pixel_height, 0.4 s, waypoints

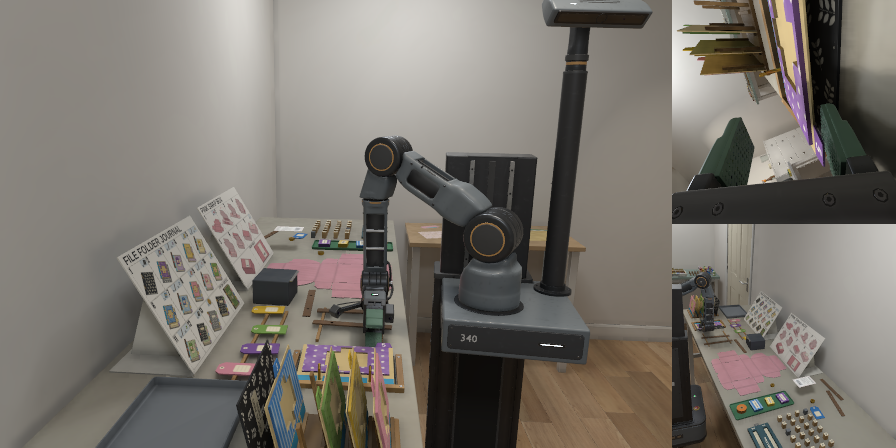R 93 528 1144, -7 34 -94, 2 94 34, 62. Base. Camera 581, 0 22 97, 100 -1 0

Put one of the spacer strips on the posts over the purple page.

R370317070531502496471
